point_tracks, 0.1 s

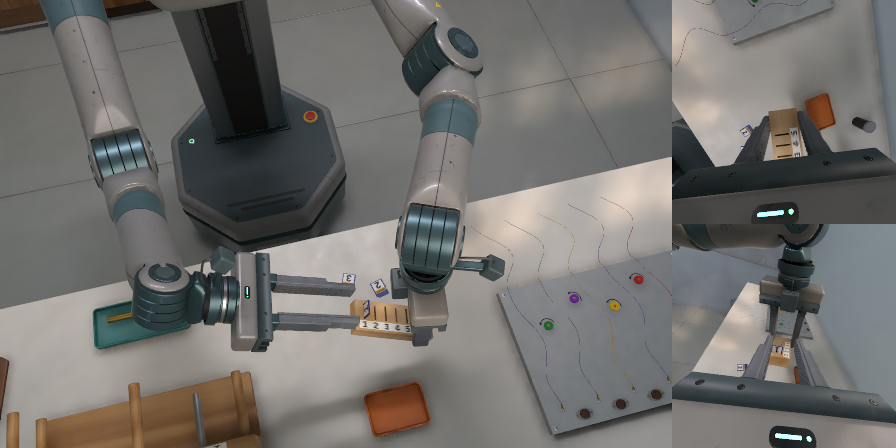R 17 119 794, 94 10 33, 11 83 -55, 40. L 131 156 869, 7 54 84, 3 84 -55, 49. Camera 974, -1 -43 -90
0: (265.4, 300.6, 0.755)
1: (344.0, 286.5, 0.811)
2: (348.9, 323.9, 0.778)
10: (422.0, 287.7, 0.769)
11: (419.9, 342.1, 0.850)
12: (415.1, 301.2, 0.888)

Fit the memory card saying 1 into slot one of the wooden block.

0: (228.8, 296.0, 0.724)
1: (313.3, 281.0, 0.779)
2: (317.2, 319.9, 0.747)
10: (410.3, 286.1, 0.777)
11: (402.6, 338.9, 0.859)
12: (407.7, 305.2, 0.892)
